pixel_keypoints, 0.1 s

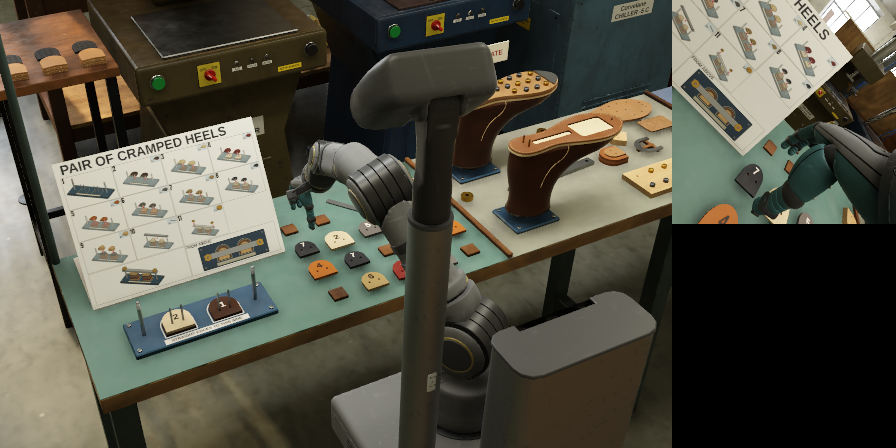R -68 -21 1754, 2 81 58, -44 -52 73, 68, tips 13 -1 105, 18 80 106, 3 80 105. Base. Camera 1133, -2 -81 -59

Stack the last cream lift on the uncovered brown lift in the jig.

R486411526497500524478466526t500500500i500500500m500500500 B500500500
